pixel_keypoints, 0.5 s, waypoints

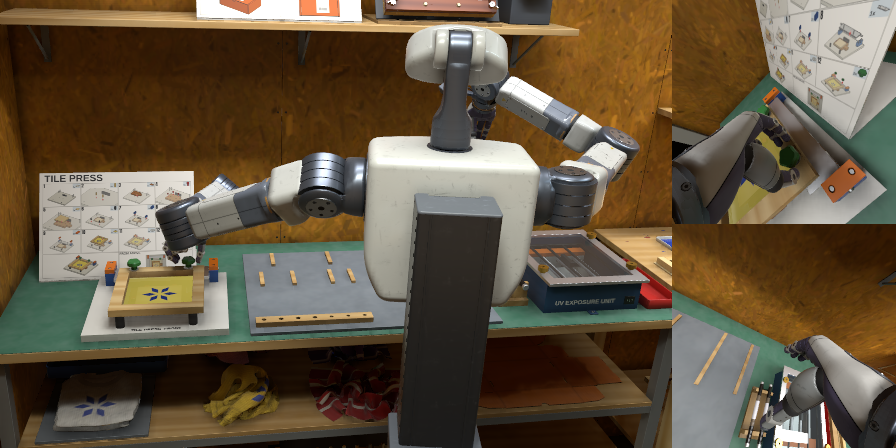R 346 -195 1841, -4 93 36, 4 -36 93, 96, tips 15 -12 123, 21 106 124, 4 106 125, -13 107 122, -28 104 102. L -394 90 1878, -3 93 37, 100 4 -2, 43, tips 15 -18 124, 24 -75 126, 6 -75 125, -10 -40 66, -21 -39 60. Base. Camera 869, 4 -93 -36

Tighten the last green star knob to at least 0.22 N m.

R636319500 L350486501361546508344552492t500492500i500509500m500506500r500499499l500500500 B500500500
